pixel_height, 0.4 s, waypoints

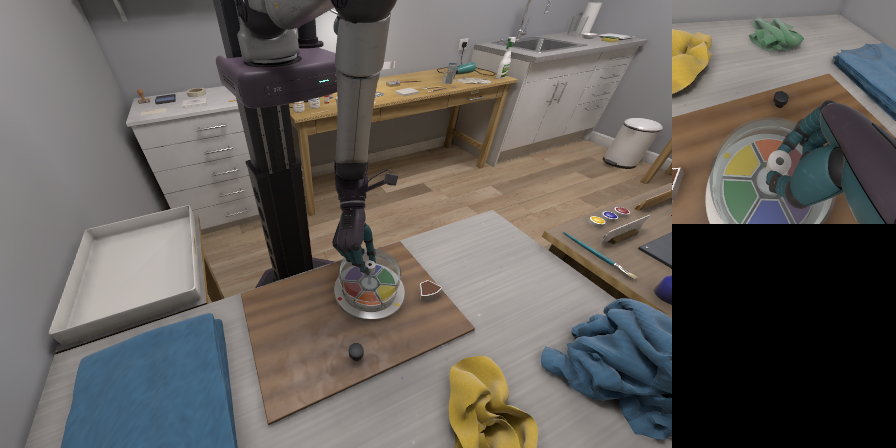R 61 530 480, 37 91 -19, -45 0 -90, 9, tips 16 30 124, 15 63 125, 7 45 63, -10 43 56, -22 42 51. Base. Camera 638, -2 64 77, 100 3 0

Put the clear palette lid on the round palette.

R368265104500500500491t502518494i503482494m500500501r500500500l500500500 B500500500
